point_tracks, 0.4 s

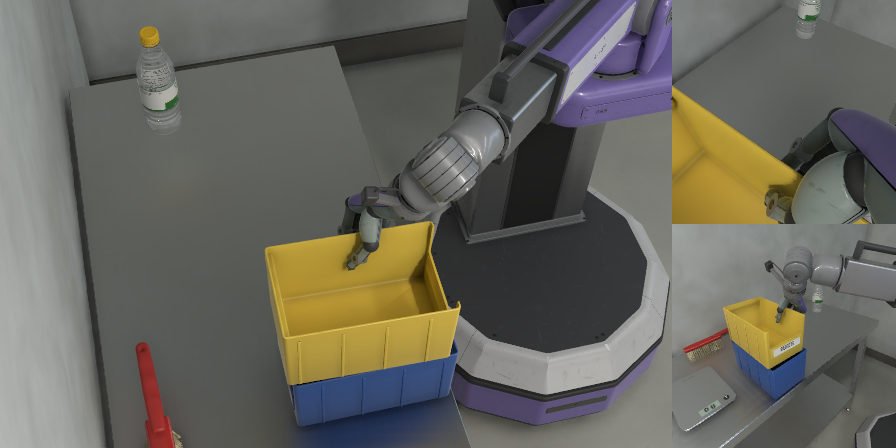R 20 49 1549, -29 87 41, -41 -50 76, 4, tips 16 39 120, 22 59 122, 2 57 122, -12 56 119, -28 57 108. Camera 1450, 0 -61 -79
0: (375.5, 182.4, 1.500)
1: (352.9, 262.3, 1.540)
2: (345.7, 253.4, 1.558)
3: (0.016, 0.039, 0.120)
4: (0.022, 0.059, 0.122)
5: (0.002, 0.057, 0.122)
6: (-0.012, 0.056, 0.119)
7: (-0.028, 0.057, 0.108)

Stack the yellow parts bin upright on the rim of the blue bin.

0: (375.7, 169.1, 1.477)
1: (357.9, 256.7, 1.504)
2: (340.6, 235.7, 1.548)
3: (0.015, 0.020, 0.122)
4: (0.021, 0.075, 0.123)
5: (0.004, 0.076, 0.123)
6: (-0.012, 0.071, 0.119)
7: (-0.027, 0.074, 0.108)
